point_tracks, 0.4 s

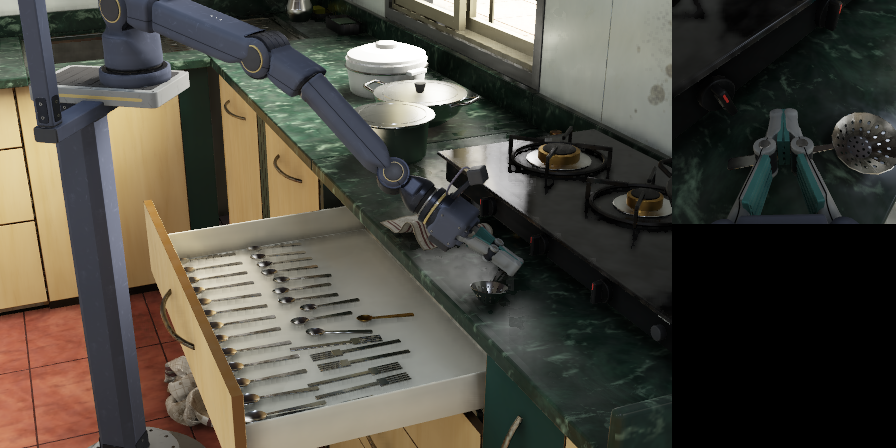R 268 61 1440, 78 60 -16, -45 37 -81, 0. Camera 837, -2 -91 -41
0: (447.2, 215.9, 1.459)
1: (512.0, 260.1, 1.448)
2: (508.1, 265.4, 1.432)

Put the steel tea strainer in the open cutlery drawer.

0: (444.2, 223.0, 1.467)
1: (508.8, 266.8, 1.456)
2: (505.0, 272.1, 1.439)
